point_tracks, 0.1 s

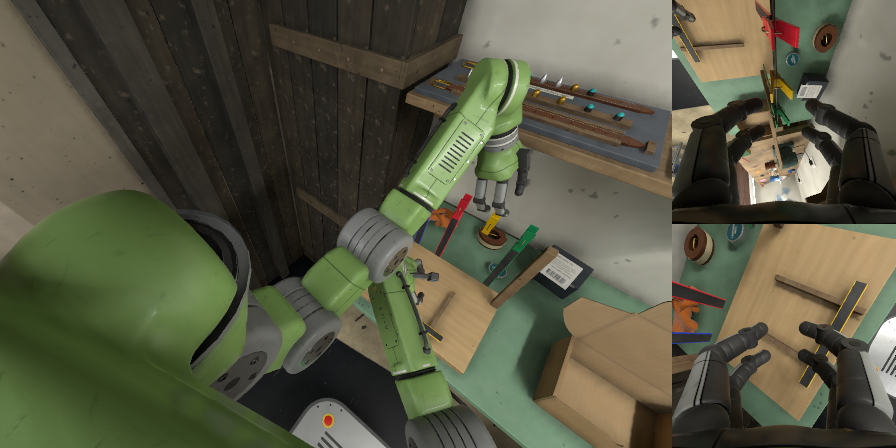R 215 165 726, 52 38 76, -19 92 -33, 34, tips 18 -25 147, 18 25 147, -18 25 146, -18 -25 146. L 360 -55 576, 45 62 64, 64 -72 25, 46, tips 19 31 147, 18 -31 146, -18 -30 147, -18 30 147. Base. Camera 789, -1 -64 -76
0: (398.6, 272.9, 0.635)
1: (414.5, 273.8, 0.735)
2: (412.7, 293.5, 0.717)
3: (0.018, -0.025, 0.147)
4: (0.018, 0.025, 0.147)
5: (-0.018, 0.025, 0.146)
6: (-0.018, -0.025, 0.146)
10: (498.2, 153.9, 0.499)
11: (508.9, 187.1, 0.584)
12: (494.0, 208.5, 0.567)
13: (0.019, 0.031, 0.147)
14: (0.018, -0.031, 0.146)
15: (-0.018, -0.030, 0.147)
16: (-0.018, 0.030, 0.147)
base: (0.000, 0.000, 0.000)

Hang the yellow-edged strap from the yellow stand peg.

0: (403.2, 277.4, 0.633)
1: (415.2, 281.9, 0.736)
2: (411.0, 300.9, 0.716)
10: (500.8, 156.5, 0.498)
11: (511.3, 189.2, 0.583)
12: (496.2, 211.0, 0.567)
15: (-0.018, -0.031, 0.146)
16: (-0.018, 0.031, 0.146)
